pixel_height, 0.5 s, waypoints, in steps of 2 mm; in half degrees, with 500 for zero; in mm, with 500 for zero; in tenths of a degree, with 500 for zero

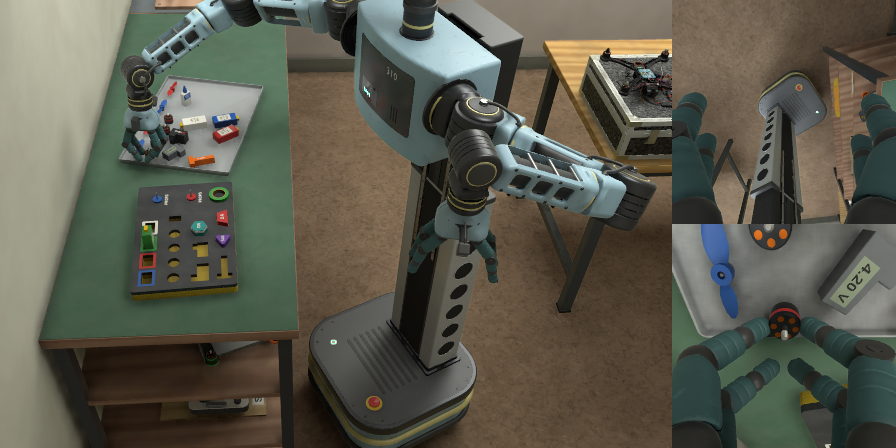R -447 1157 1435, -2 99 -16, 99 0 -14, 20, tips 19 -17 131, 19 19 132, -19 11 129, -19 -11 129. L 222 872 814, 0 100 0, -99 0 15, 112, tips 19 66 131, 19 -66 131, -19 -66 131, -19 66 131. Base. Camera 2046, 2 70 72, 100 -3 0

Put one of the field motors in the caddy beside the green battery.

R149163474500470500486t500506498i500490497m500499500r500501500 L453262586500500500500 B500500500
